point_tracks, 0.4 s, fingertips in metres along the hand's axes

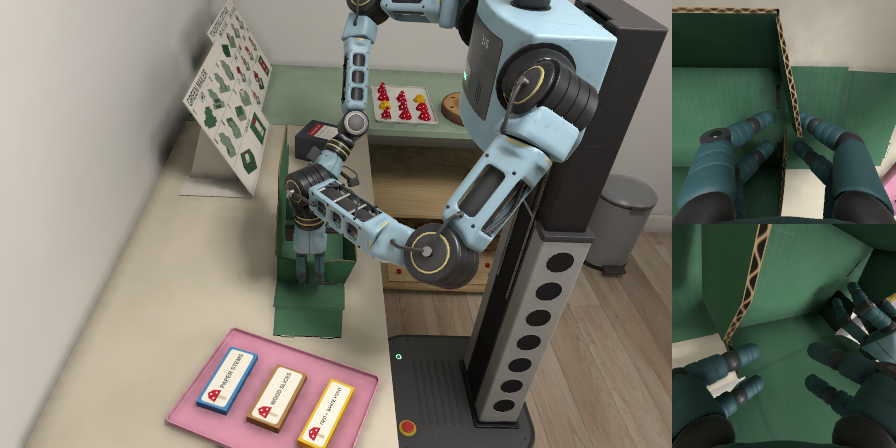R -76 -49 1251, -53 83 -15, 40 9 -91, 41, tips 19 -29 113, 19 29 113, -19 29 113, -19 -29 113. L -51 103 1134, 0 80 60, 0 60 -80, 22, tips 19 18 131, 19 -19 131, -19 -18 131, -19 19 131. Base. Camera 1558, 5 -80 -60
0: (329.6, 159.6, 1.269)
1: (297.7, 201.1, 1.279)
2: (306.9, 202.6, 1.223)
3 thumb: (0.019, -0.029, 0.113)
4 index: (0.019, 0.029, 0.113)
5 middle: (-0.019, 0.029, 0.113)
6 ring: (-0.019, -0.029, 0.113)
10: (308.9, 226.7, 1.062)
11: (310.3, 278.8, 1.118)
12: (311.1, 265.5, 1.151)
13 thumb: (0.019, 0.018, 0.131)
14 index: (0.019, -0.019, 0.131)
15 middle: (-0.019, -0.018, 0.131)
16 ring: (-0.019, 0.019, 0.131)
base: (0.000, 0.000, 0.000)

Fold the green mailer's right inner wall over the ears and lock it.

0: (329.0, 161.3, 1.271)
1: (296.9, 202.7, 1.281)
2: (306.6, 204.0, 1.223)
3 thumb: (0.019, -0.034, 0.114)
4 index: (0.019, 0.029, 0.114)
5 middle: (-0.019, 0.029, 0.114)
6 ring: (-0.019, -0.029, 0.114)
10: (308.7, 227.0, 1.062)
11: (310.3, 277.1, 1.122)
12: (310.9, 267.6, 1.146)
13 thumb: (0.019, 0.012, 0.131)
14 index: (0.019, -0.013, 0.131)
15 middle: (-0.019, -0.011, 0.131)
16 ring: (-0.019, 0.013, 0.131)
